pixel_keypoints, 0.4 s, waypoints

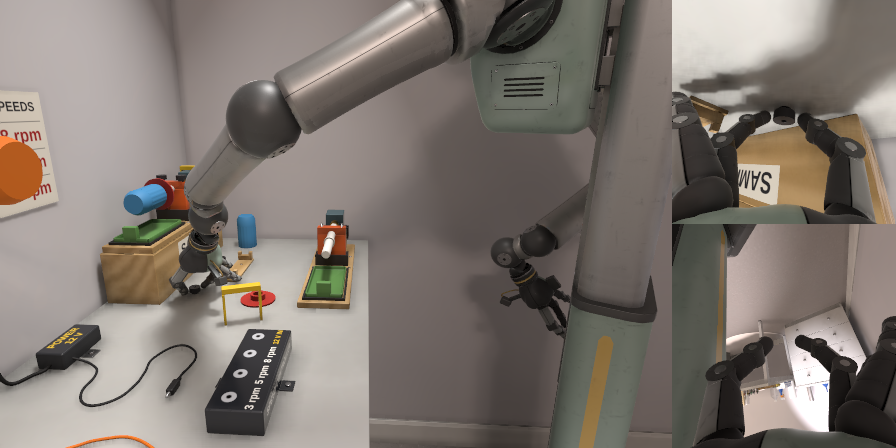R 565 257 1021, 60 80 2, 46 -37 81, 25, tips 0 -22 145, 23 102 129, 0 21 146, -23 101 131. L -336 148 975, -33 70 63, -74 21 -63, 31, tips 0 25 145, 23 -101 131, 0 -23 147, -23 -100 132. Base. Camera 1241, -1 -96 -27

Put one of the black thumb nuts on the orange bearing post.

R695595501724661498724643504t500500499i500499501m500501500r500502498 L366541499354594507365588492t500494500i500498498m500506500r500497497 B500500500
